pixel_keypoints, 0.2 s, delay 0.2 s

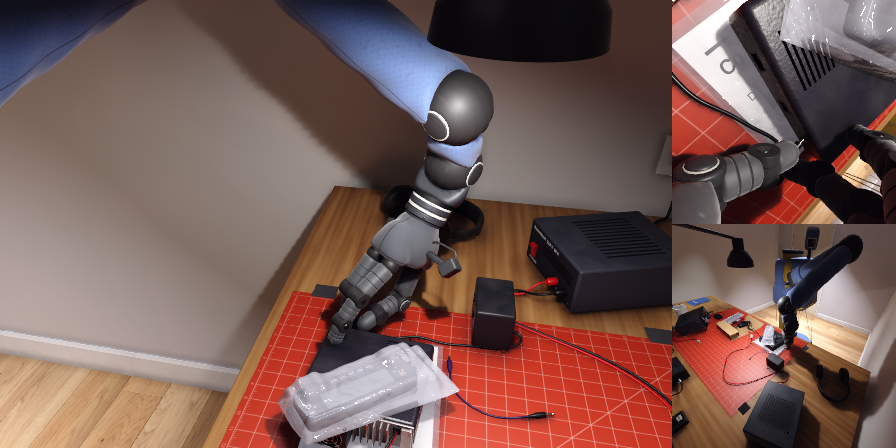R 43 146 822, -44 87 22, -68 -16 -72, 14, tips 0 1 169, 15 68 184, -15 8 172. Camera 571, 0 -87 -50

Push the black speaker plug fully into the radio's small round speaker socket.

R563540503532648493523647506t500525478i500485502m500481491
